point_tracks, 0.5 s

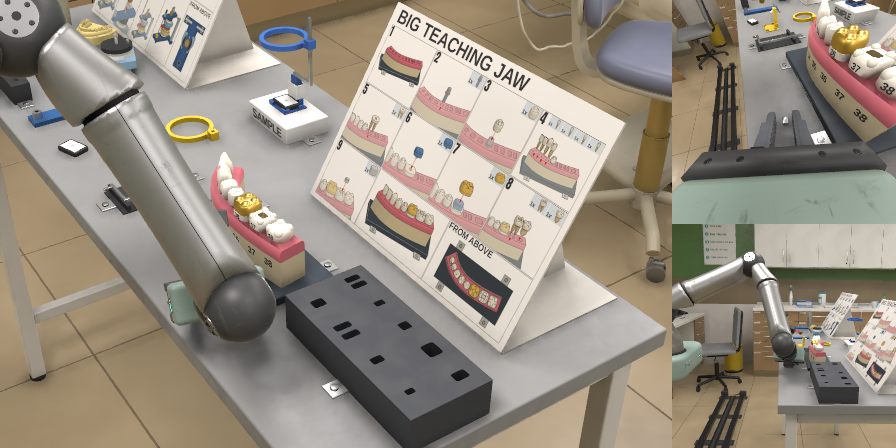R -169 79 1296, -30 -4 95, 94 -20 29, 22. Camera 809, 0 -83 -56
0: (219.5, 295.2, 1.182)
1: (184.6, 289.0, 1.290)
2: (217.3, 281.6, 1.302)

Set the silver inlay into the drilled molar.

0: (212.1, 253.6, 1.188)
1: (184.0, 285.0, 1.292)
2: (216.6, 277.3, 1.305)
